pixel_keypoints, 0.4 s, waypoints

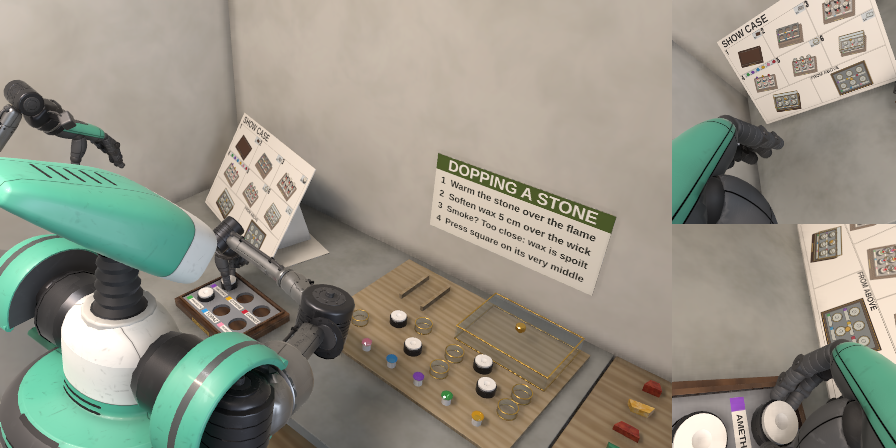R -260 133 1447, -2 85 53, -9 -53 85, 33, tips 14 22 124, 24 70 126, 6 71 126, -10 43 56, -22 42 51. L -520 -113 1305, -1 85 53, -59 42 -69, 96, tips 15 12 123, 21 -106 124, 4 -106 125, -13 -107 122, -28 -104 102. Base. Camera 932, 1 -85 -53

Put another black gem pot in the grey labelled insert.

R388519501391588505393574496t503515497i499493498m500493498r501499501l501499502 L250344500 B500500500
